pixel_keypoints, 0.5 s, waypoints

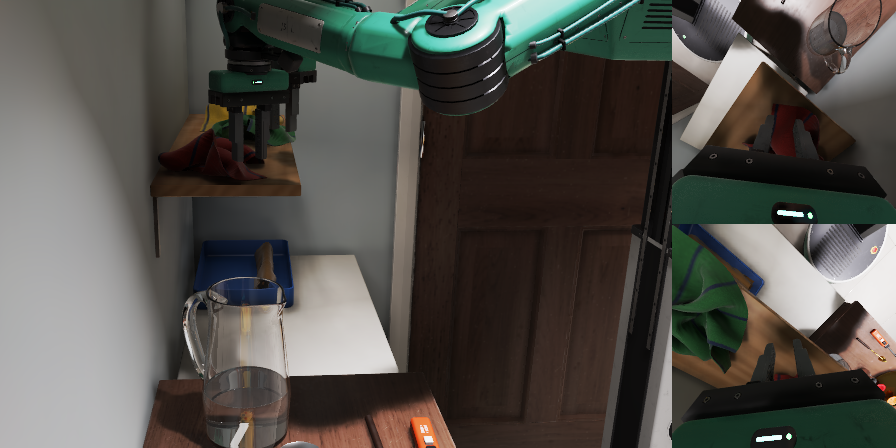R -93 -175 1278, -2 95 30, 82 19 -53, 27. L -131 -109 1114, -3 96 29, -82 15 -56, 29. Base. Camera 618, 2 -96 -30

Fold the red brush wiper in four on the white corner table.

R446243500 L414298507 B500500500
